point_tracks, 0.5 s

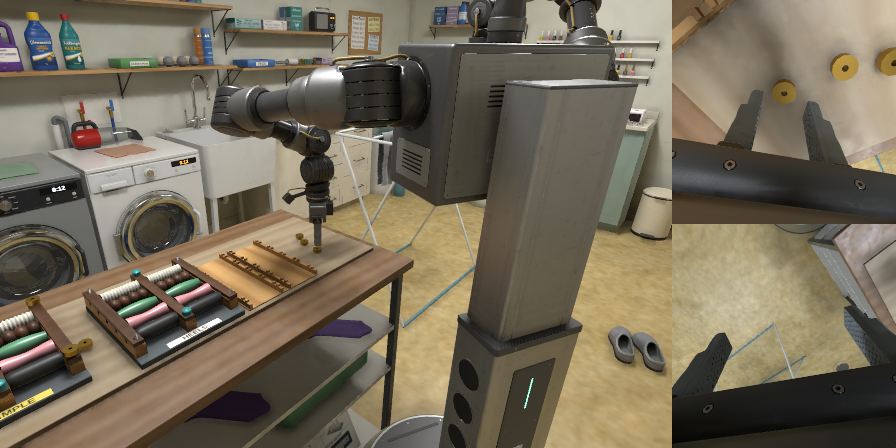R 379 -344 1122, -1 92 40, -93 13 -34, 110. L -54 41 1210, -1 91 40, -5 -40 91, 40. Base. Camera 582, 1 -92 -40
0: (480.1, 49.9, 1.075)
1: (492.4, 96.7, 1.144)
2: (453.6, 98.2, 1.101)
10: (316.4, 198.8, 1.162)
11: (316.6, 232.6, 1.238)
12: (316.8, 241.4, 1.183)
base: (0.000, 0.000, 0.000)

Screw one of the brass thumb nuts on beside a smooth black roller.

0: (479.9, 49.8, 1.074)
1: (492.2, 96.7, 1.144)
2: (453.3, 98.2, 1.100)
10: (316.3, 208.1, 1.173)
11: (317.0, 241.0, 1.249)
12: (316.2, 250.2, 1.194)
